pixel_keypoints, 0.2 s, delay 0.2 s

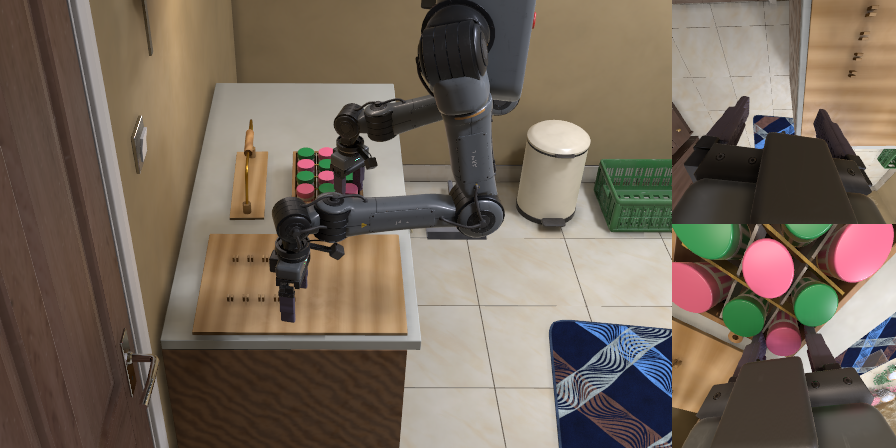R 34 -88 2274, -1 79 62, 69 -44 57, 56. L -86 155 1812, -1 79 62, 21 -60 77, 94. Base. Camera 2253, 1 -79 -62

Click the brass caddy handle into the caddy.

R508365489498432491516417488 L456544500 B500500500
